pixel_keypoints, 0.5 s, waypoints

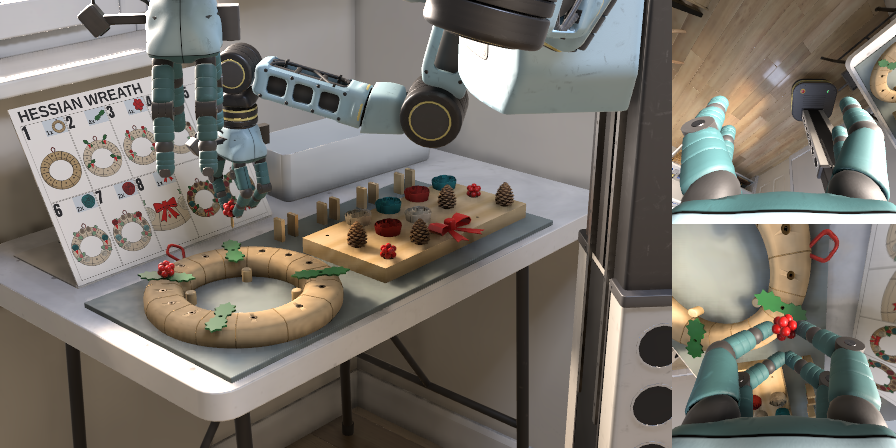R -150 -32 1777, 0 92 39, -62 -31 72, 18, tips 18 -16 130, 19 18 131, -19 6 127, -19 -4 127. L -133 -79 1031, 1 93 38, -5 -37 93, 112, tips 19 66 131, 19 -66 131, -19 -66 131, -19 66 131. Base. Camera 754, -1 -93 -37

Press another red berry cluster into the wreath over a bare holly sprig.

R404378503410488507402481500t500523489i500463478m500476484r500524484 L348178500 B500500500
